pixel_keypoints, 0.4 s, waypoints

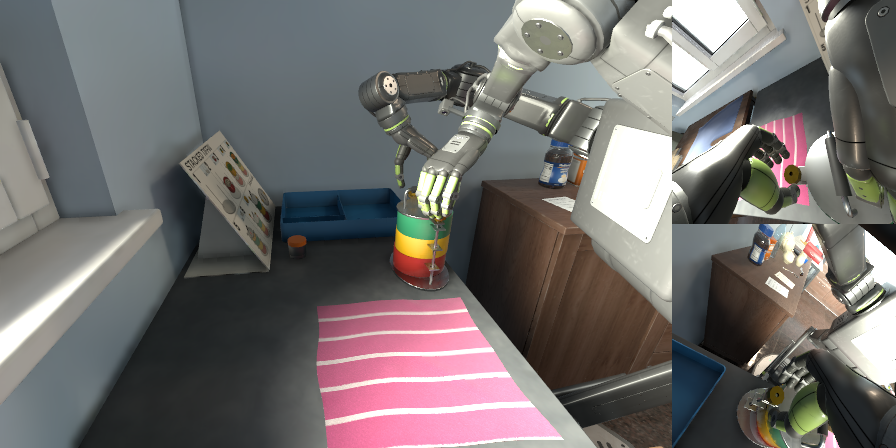R 182 -96 777, -5 91 42, 100 4 2, 38, tips 15 20 124, 21 73 125, 3 74 126, -13 73 122, -27 76 110. L 200 -34 641, 5 90 43, 87 -25 43, 38, tips 15 -20 124, 21 -73 125, 4 -73 126, -12 -73 122, -28 -76 109. Base. Camera 420, -1 -91 -41

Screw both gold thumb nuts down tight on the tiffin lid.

R583363507566440506585441505t500506500i500494500m501494499r500495500l500494500 L606384507610471503592480511t500494500i500506500m500506500r500506500l500506500 B500500500
